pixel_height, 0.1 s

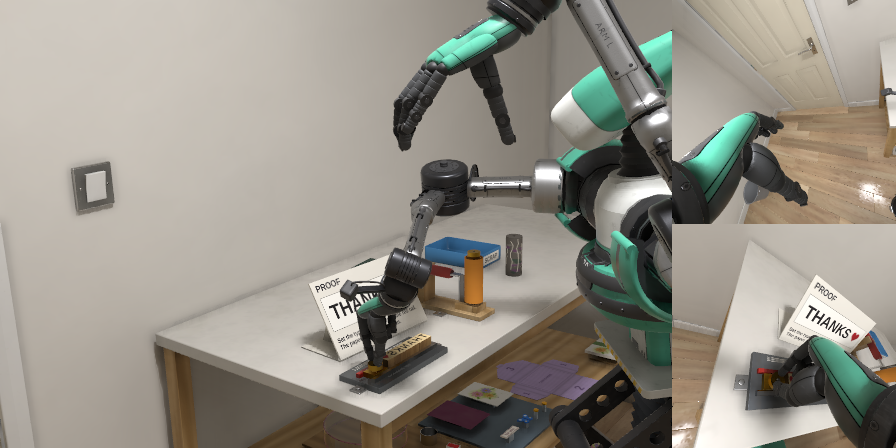R 45 604 1348, 0 100 0, -42 0 91, 2, tips 15 35 124, 16 59 126, 6 44 74, -10 40 66, -21 39 59. L 132 141 915, -1 100 0, 100 1 -4, 96, tips 15 12 123, 21 -106 124, 4 -106 125, -13 -107 122, -28 -104 102. Base. Camera 652, -1 25 97, 100 4 0

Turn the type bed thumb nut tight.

R373353052501507500498t501501500i500500499m500500500r500500500l500500500 L455136510500500500500 B500500500
